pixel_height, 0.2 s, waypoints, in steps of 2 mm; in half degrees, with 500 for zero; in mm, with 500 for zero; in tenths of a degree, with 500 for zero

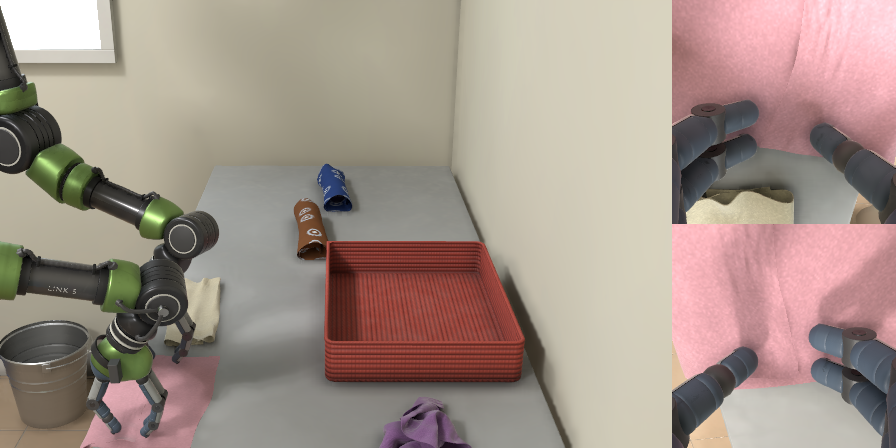R -313 765 1087, 3 100 1, 100 -3 -1, 31, tips 0 -25 146, 12 23 146, -12 24 146. L -304 764 1302, 3 100 0, -100 3 1, 31, tips 0 25 145, 12 -24 146, -12 -24 146. Base. Camera 1587, 0 37 93, 100 0 0

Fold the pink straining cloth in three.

R138423411500500500513t500493500i500507500m500507500 L170351411500500500514t500507500i500493500m500493500 B500500500
